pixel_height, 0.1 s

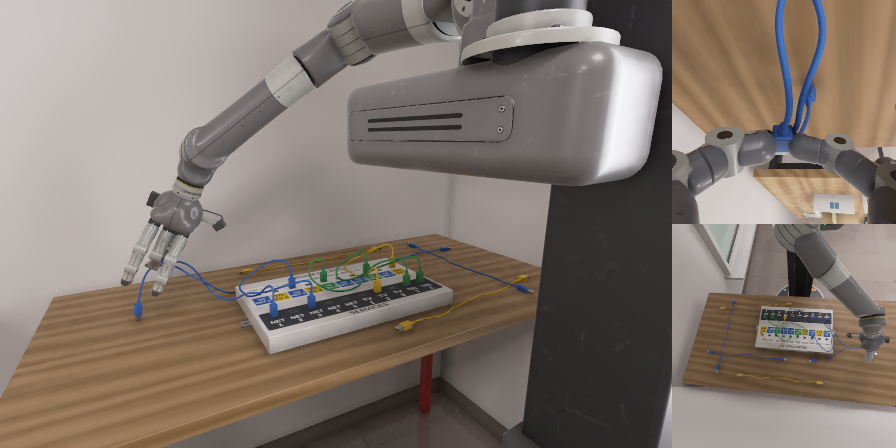R -406 275 804, -46 89 2, 14 9 -99, 8, tips 0 -18 158, 30 96 175, 0 14 160, -30 94 176. Base. Camera 404, 0 23 97, 100 1 0

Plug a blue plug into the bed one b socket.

R180248155518478486492t500517489i500498501m500471480r500500500
